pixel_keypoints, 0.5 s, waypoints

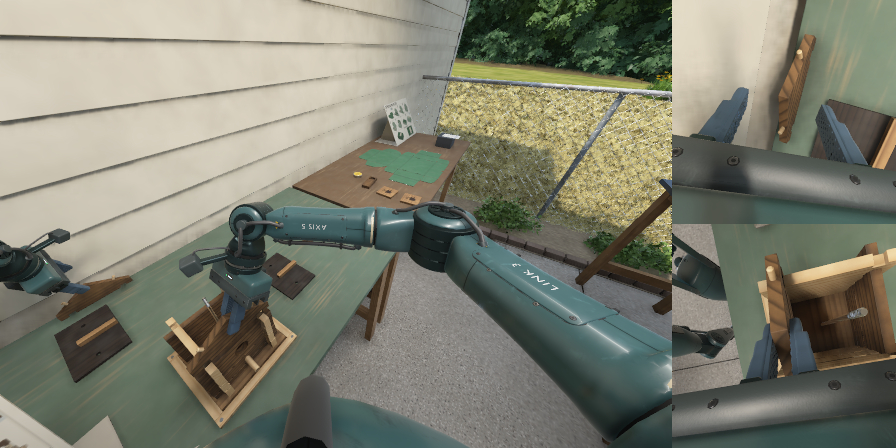R -202 189 426, -29 93 21, -81 -36 46, 13. L -696 145 593, -19 41 89, 74 65 -14, 72. Base. Head -5 38. Camera 590, 0 -79 -62

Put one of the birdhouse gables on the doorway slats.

R408566511398654518392645504 L191564500 B500500500
